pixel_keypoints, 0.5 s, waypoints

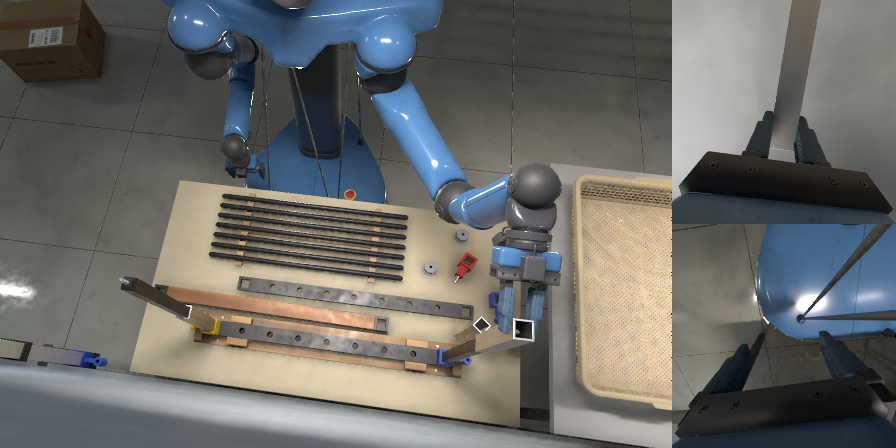R -307 -175 1687, 2 27 96, 100 5 -4, 94. L 289 162 763, -11 99 1, 99 11 -5, 32. Base. Camera 2010, -2 -33 -94

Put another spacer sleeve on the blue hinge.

R405404500 L652582720651672721640670719 B500500500
